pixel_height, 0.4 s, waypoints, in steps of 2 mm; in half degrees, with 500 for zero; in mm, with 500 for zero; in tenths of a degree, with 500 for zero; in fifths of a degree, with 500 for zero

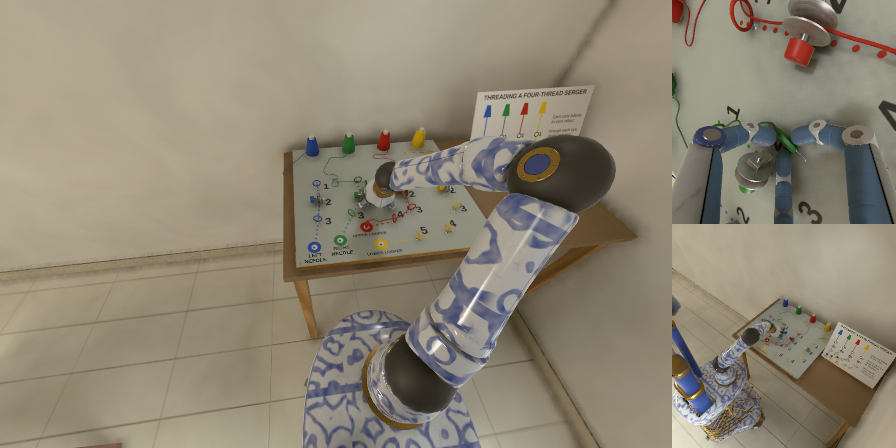R 136 600 587, 2 85 53, -4 53 -84, 20, tips 0 -18 132, 16 8 132, -16 9 132. Base. Head -6 51. Camera 1386, 0 78 62, 100 0 0

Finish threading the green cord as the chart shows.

R374198393500500500489t500506500i494498501m505498501 B500500500 E501500
